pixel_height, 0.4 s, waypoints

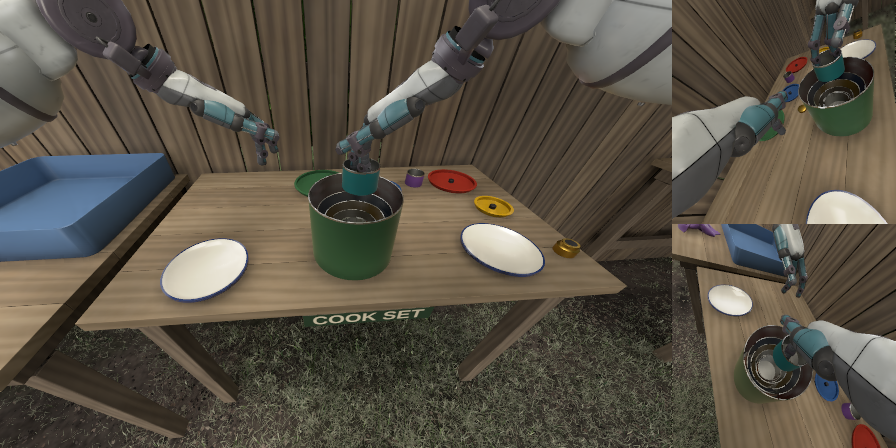R 103 188 374, 10 99 -8, -75 12 65, 0, tips 73 128 91, 29 109 155, 6 156 150. L -211 199 446, -1 100 0, -72 0 -69, 0, tips 73 -128 91, 30 -112 155, 6 -160 147. Base. Head -4 39. Camera 438, 0 63 78, 100 0 0

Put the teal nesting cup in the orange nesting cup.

R390174250500500501500t500501500i500494501m498505497 L235162239t500500500i500500500m500500500
